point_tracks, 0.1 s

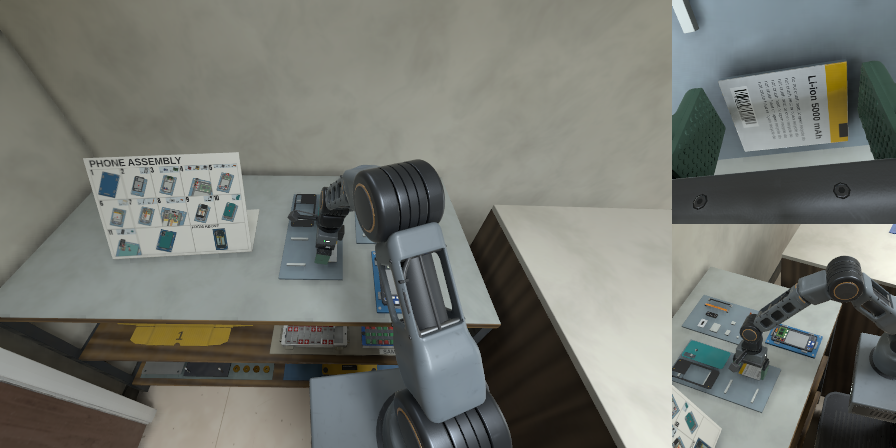R -41 69 829, -21 67 71, 1 -73 69, 90. Base. Head -6 47. Camera 691, 0 -68 -73
0: (328.9, 218.8, 0.744)
1: (320.5, 260.7, 0.792)
2: (322.2, 232.2, 0.867)
base: (0.000, 0.000, 0.000)
head: (-0.106, 0.819)

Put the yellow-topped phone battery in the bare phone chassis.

0: (328.9, 219.9, 0.747)
1: (320.5, 261.6, 0.795)
2: (322.2, 233.1, 0.870)
